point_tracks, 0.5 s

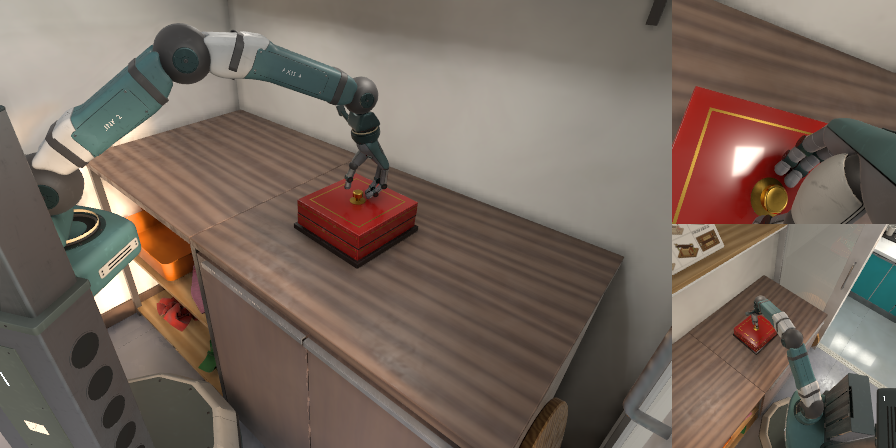R 55 -90 1059, -44 79 43, 87 25 43, 44, tips 16 20 125, 22 80 126, 5 78 127. Base. Camera 640, 1 -83 -56
0: (381.1, 144.4, 1.007)
1: (346.4, 182.8, 1.045)
2: (368.2, 190.2, 1.073)
3: (0.016, 0.020, 0.125)
4: (0.022, 0.080, 0.126)
5: (0.005, 0.078, 0.127)
base: (0.000, 0.000, 0.000)

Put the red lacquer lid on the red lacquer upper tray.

0: (356.0, 115.8, 0.941)
1: (320.8, 158.1, 0.980)
2: (343.0, 166.1, 1.006)
3: (0.015, 0.019, 0.125)
4: (0.022, 0.074, 0.125)
5: (0.004, 0.075, 0.126)
